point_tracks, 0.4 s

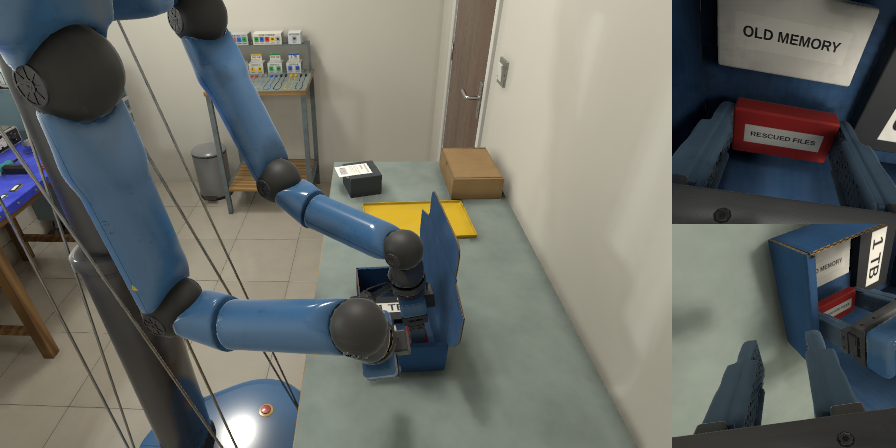R 94 228 756, 29 43 86, -7 -88 46, 34. L 169 228 930, 20 81 55, -3 -56 83, 71. Base. Camera 745, -3 -83 -55
0: (374.5, 341.6, 0.653)
1: (391.2, 371.3, 0.743)
2: (387.2, 339.4, 0.768)
10: (408.2, 289.2, 0.864)
11: (410.7, 314.4, 0.968)
12: (418.6, 347.2, 0.892)
base: (0.000, 0.000, 0.000)

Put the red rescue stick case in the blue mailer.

0: (374.3, 341.6, 0.653)
1: (391.1, 371.3, 0.744)
2: (387.1, 339.3, 0.768)
10: (407.4, 295.2, 0.872)
11: (409.7, 318.0, 0.981)
12: (418.4, 354.7, 0.896)
